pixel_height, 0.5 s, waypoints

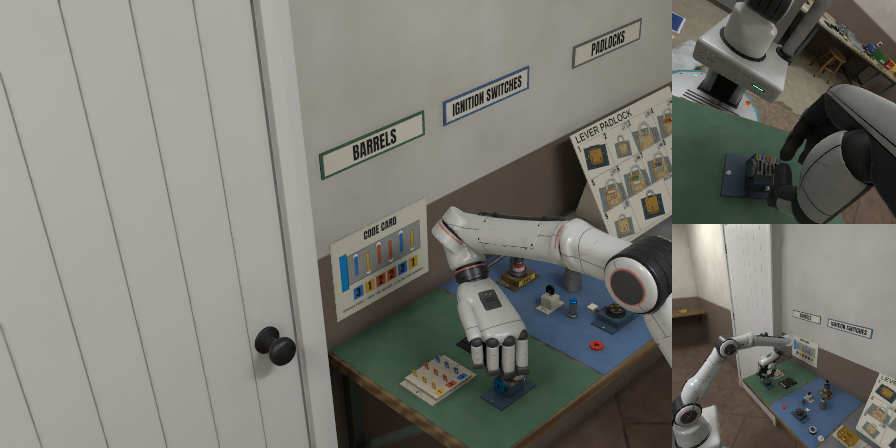R 236 1096 1298, 3 99 -10, 31 -10 -95, 0, tips 25 53 155, 26 81 157, 9 62 105, -14 57 94, -30 56 84. Base. Camera 1144, -4 49 87, 100 8 0

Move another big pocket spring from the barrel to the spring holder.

R504377042500500500500t500500500i500500500m500500500r500500500l500500500 B500500500
